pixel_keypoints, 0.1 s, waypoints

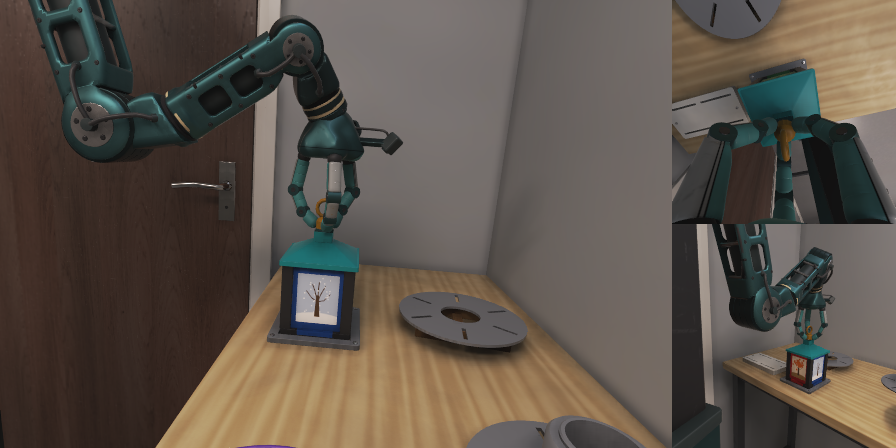R -17 -6 570, -8 98 18, -74 7 -66, 20, tips 0 -18 151, 17 10 151, -15 9 151. Base. Camera 275, 7 -98 -19

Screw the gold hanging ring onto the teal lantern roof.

R494372499499493489478493510t500499500i501500500m499500500 B500500500
